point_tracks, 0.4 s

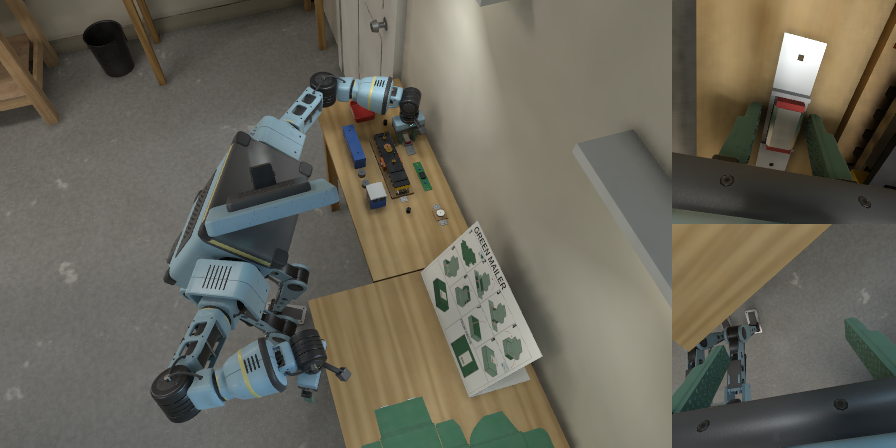R -52 383 1378, 4 51 86, -20 85 -50, 110. L 270 -324 2087, 5 51 86, -96 25 -10, 43. Base. Camera 1645, -4 -51 -86
0: (310.4, 360.4, 1.276)
1: (319.7, 349.8, 1.411)
2: (308.6, 400.5, 1.346)
10: (407.8, 116.8, 1.984)
11: (397.9, 140.2, 2.084)
12: (413.4, 136.3, 2.090)
base: (0.000, 0.000, 0.000)

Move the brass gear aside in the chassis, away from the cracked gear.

10: (405.5, 107.3, 1.915)
11: (395.4, 131.9, 2.015)
12: (411.5, 127.9, 2.021)
